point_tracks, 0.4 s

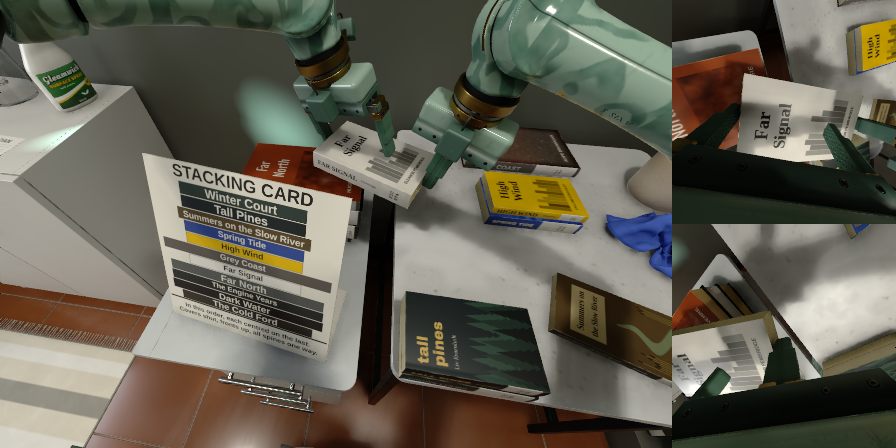R 148 -71 431, -15 53 83, 82 53 -19, 0. L 34 -135 457, 36 53 77, 77 29 -56, 110. Base. Head 9 52. Camera 1194, 0 -62 -78
0: (472.9, 111.1, 0.331)
1: (424.0, 174.6, 0.433)
2: (435.4, 181.0, 0.429)
10: (328.2, 72.7, 0.365)
11: (390.3, 146.7, 0.420)
12: (326.1, 136.9, 0.494)
base: (0.000, 0.000, 0.000)
head: (0.150, 0.900)

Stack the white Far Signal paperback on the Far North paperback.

0: (395.5, 89.0, 0.390)
1: (364.8, 151.2, 0.487)
2: (375.4, 155.2, 0.487)
10: (272.5, 76.1, 0.393)
11: (342.3, 134.4, 0.460)
12: (280.2, 138.9, 0.519)
